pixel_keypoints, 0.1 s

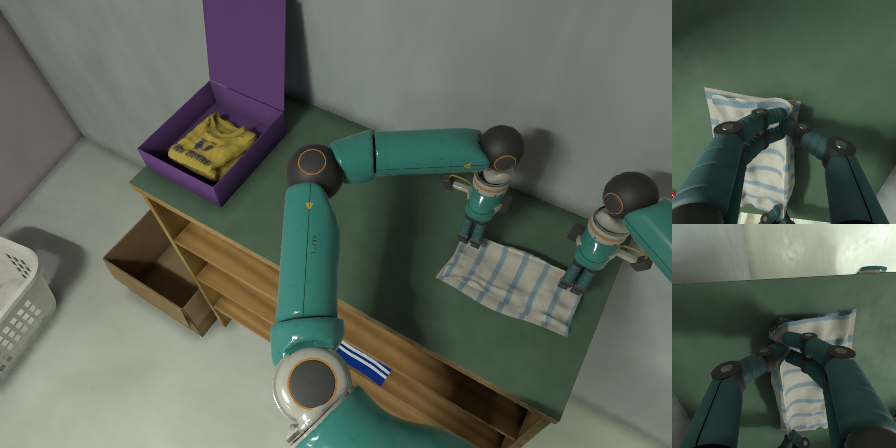R 432 101 955, 0 61 79, -54 67 -51, 0, tips 0 -5 143, 12 6 144, -12 7 145. L 270 22 1018, 3 61 79, 54 -68 50, 0, tips 0 5 142, 12 -5 144, -12 -5 144. Base. Camera 1758, -6 -55 -83

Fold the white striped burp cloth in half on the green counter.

R759526503736577503732589503t500512494i500492497m500491496 L648456503639510504634524501t500491496i500507497m500507497 B500500500
